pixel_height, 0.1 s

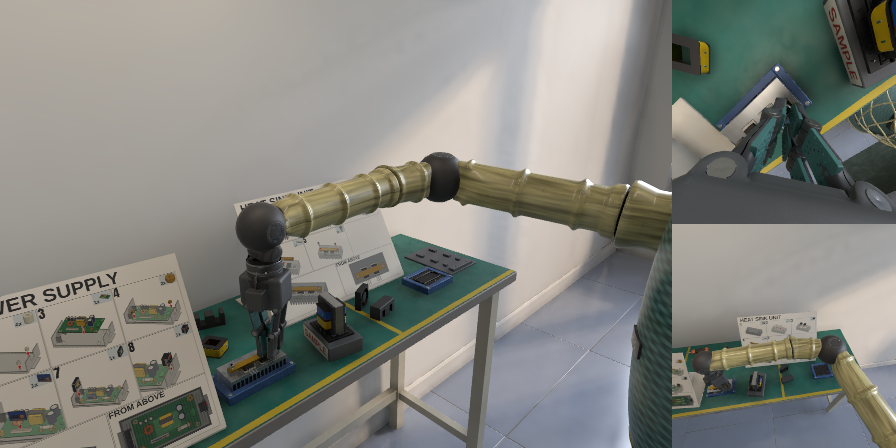R -134 495 739, 0 100 0, 95 0 -30, 8. Base. Camera 566, -1 33 94, 100 2 0

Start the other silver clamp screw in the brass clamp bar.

R268341070501554500493 B500500500
